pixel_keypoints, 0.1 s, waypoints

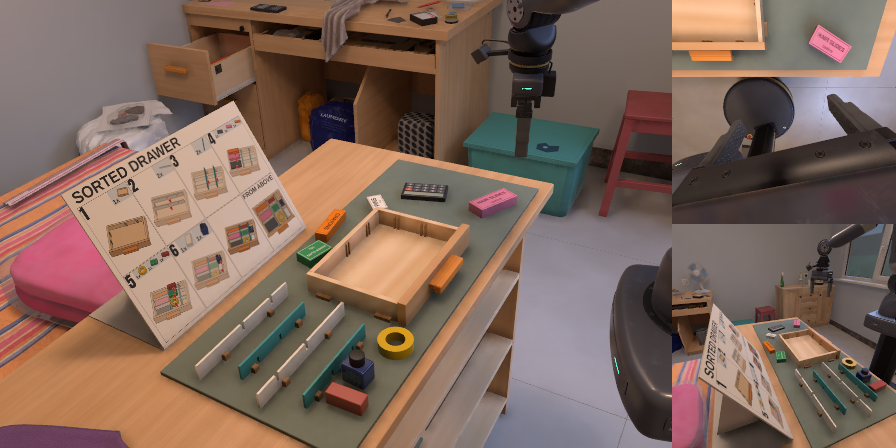R 328 -157 1147, 7 84 53, 26 -53 81, 110. Base. Camera 741, -7 -84 -53

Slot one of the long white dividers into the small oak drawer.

B525489500
